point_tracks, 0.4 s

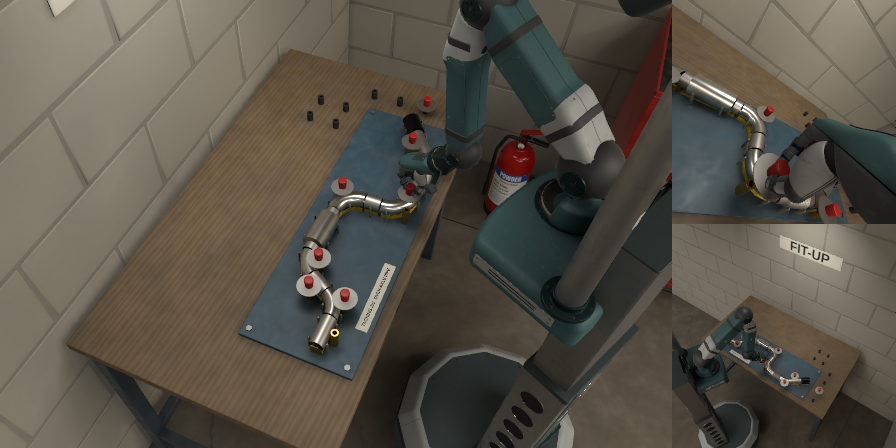R 185 -89 1521, 0 60 80, -68 -59 44, 8, tips 17 30 124, 17 61 126, 7 45 63. Base. Camera 2162, 0 -60 -80
0: (414.5, 153.8, 1.425)
1: (413.5, 190.4, 1.515)
2: (405.3, 184.0, 1.527)
3: (0.017, 0.030, 0.124)
4: (0.017, 0.061, 0.126)
5: (0.007, 0.045, 0.063)
base: (0.000, 0.000, 0.000)

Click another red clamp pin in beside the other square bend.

0: (412.7, 163.6, 1.452)
1: (410.6, 198.1, 1.543)
2: (404.8, 193.5, 1.552)
3: (0.018, 0.045, 0.119)
4: (0.018, 0.045, 0.120)
